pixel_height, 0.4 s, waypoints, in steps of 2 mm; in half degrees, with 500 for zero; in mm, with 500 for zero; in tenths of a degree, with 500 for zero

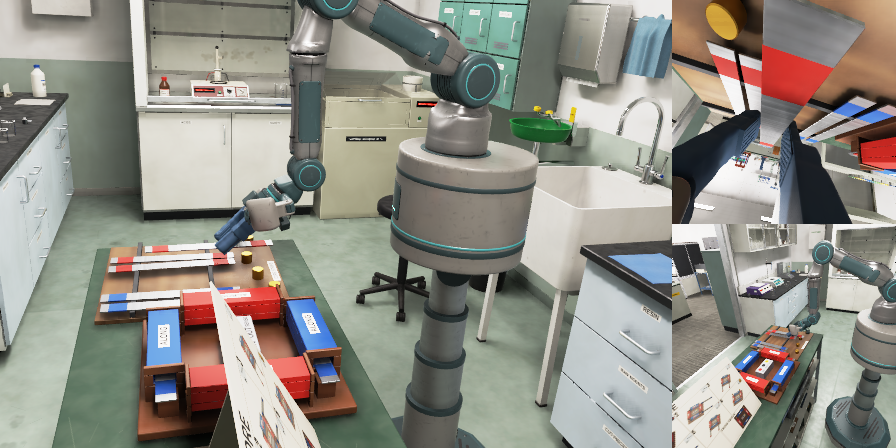R -220 522 1225, -71 67 -21, 29 0 -96, 29. Base. Camera 1492, 2 35 94, 100 -6 0

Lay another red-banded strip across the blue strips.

R264257495500500501471 B500500500
